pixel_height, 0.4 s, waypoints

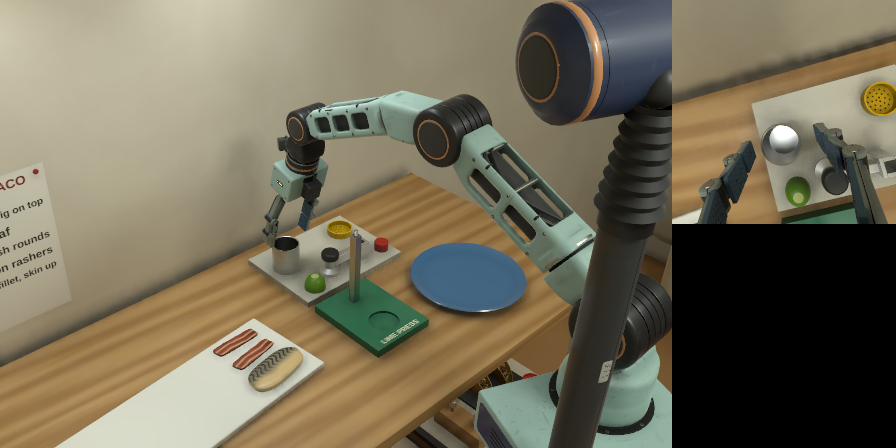R -91 916 1392, -18 96 20, 74 -1 67, 80. Base. Camera 1025, 1 54 84, 100 -1 0

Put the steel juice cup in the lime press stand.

R285230110501500500500
